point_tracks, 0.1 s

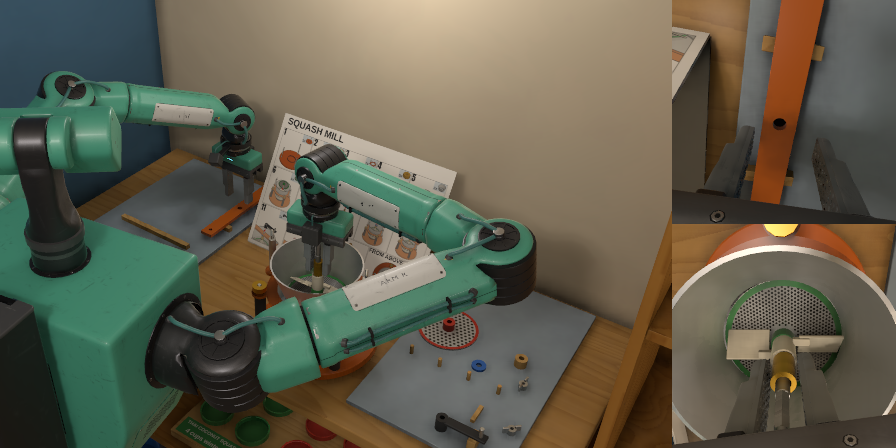R -32 76 1488, -4 81 58, 92 26 -30, 22. L -225 -70 1869, -3 81 59, -83 -35 43, 46. Base. Camera 1108, 3 -81 -58
0: (319.4, 211.0, 1.419)
1: (307.0, 261.3, 1.495)
2: (328.0, 267.6, 1.482)
10: (235.6, 148.4, 1.798)
11: (226.8, 188.2, 1.884)
12: (249.1, 197.7, 1.855)
base: (0.000, 0.000, 0.000)

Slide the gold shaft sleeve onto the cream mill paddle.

0: (319.5, 211.1, 1.419)
1: (303.0, 260.1, 1.497)
2: (332.1, 268.8, 1.479)
10: (235.6, 148.3, 1.799)
11: (226.7, 188.2, 1.884)
12: (249.0, 197.7, 1.855)
